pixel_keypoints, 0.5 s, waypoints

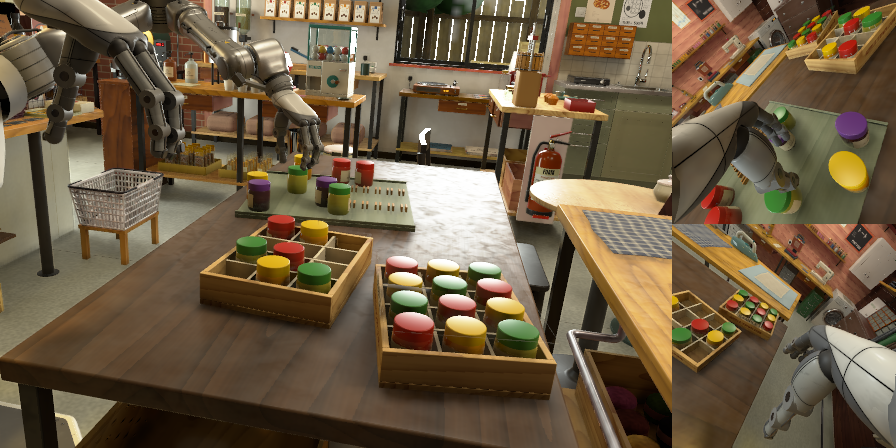R -219 -87 565, -7 95 32, 98 13 -17, 104, tips 9 -10 133, 25 112 135, 6 113 135, -11 113 131. L -91 -139 1244, -7 95 31, -80 -24 55, 52, tips 13 -17 134, 26 -85 136, 6 -85 136, -11 -44 71. Base. Camera 365, 6 -95 -32

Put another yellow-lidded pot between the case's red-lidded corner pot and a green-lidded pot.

R272174501t500500500i500500500r500500500 L471307639464375645472384627t500501500i500500500r500500500 B500500500
